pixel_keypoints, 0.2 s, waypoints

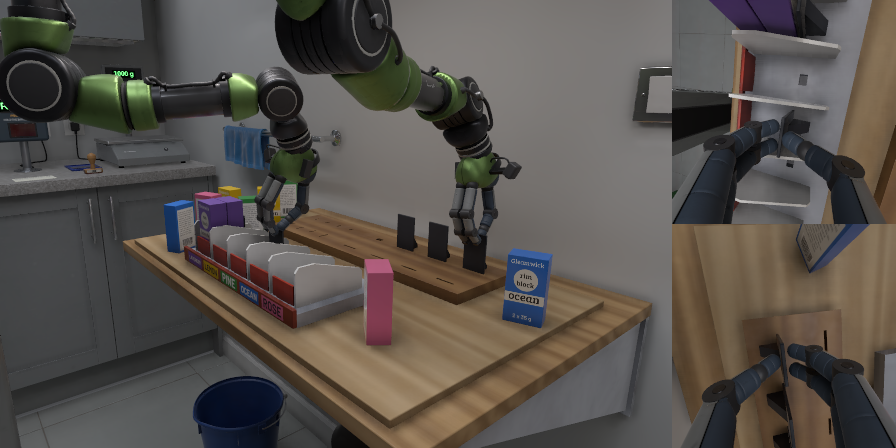R 250 20 873, -2 100 5, -78 2 -62, 8, tips 0 -12 146, 12 12 147, -12 12 147. L -105 2 891, -28 94 20, 73 8 68, 3, tips 0 7 142, 12 -13 147, -12 -14 147. Base. Camera 338, 0 -97 -25

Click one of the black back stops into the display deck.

R640415500641515498634516503t500505500i500495500m500495500 L457385508452481520433481492t500520502i500485500m500485500 B500500500
